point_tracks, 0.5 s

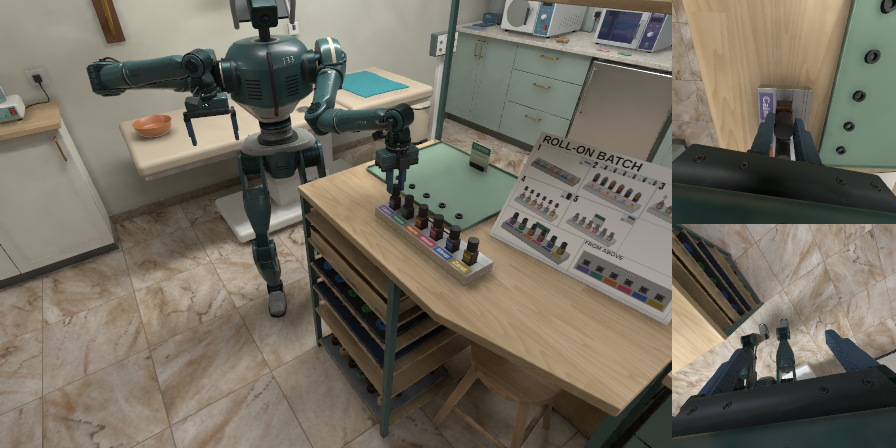R -352 -251 1120, 4 80 60, -97 17 -16, 110. L 172 -106 1109, 5 80 60, 93 -25 26, 26. Base. Camera 685, -4 -80 -60
0: (204.6, 96.2, 1.048)
1: (237.1, 134.3, 1.130)
2: (191.7, 140.1, 1.110)
10: (396.4, 148.2, 1.038)
11: (401.4, 184.5, 1.115)
12: (387.3, 188.0, 1.103)
base: (0.000, 0.000, 0.000)

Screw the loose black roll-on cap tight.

0: (204.7, 96.2, 1.048)
1: (237.2, 134.3, 1.130)
2: (191.7, 140.1, 1.110)
10: (396.2, 148.3, 1.038)
11: (397.1, 187.6, 1.103)
12: (391.7, 185.2, 1.115)
